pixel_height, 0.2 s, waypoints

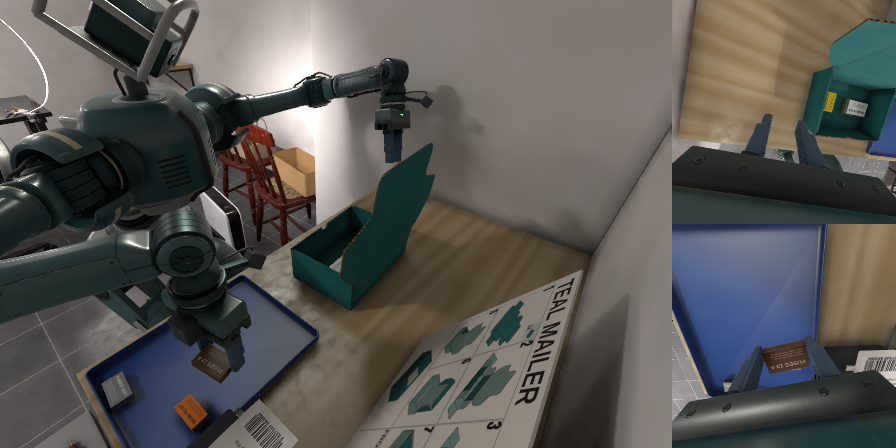R -169 432 286, 1 100 0, 87 -1 -49, 57. L 157 326 792, 7 94 -33, -61 -22 -76, 34. Base. Camera 512, 1 56 83, 100 -1 0

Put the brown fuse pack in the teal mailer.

R235317122500501501490 L392157185 B500500500
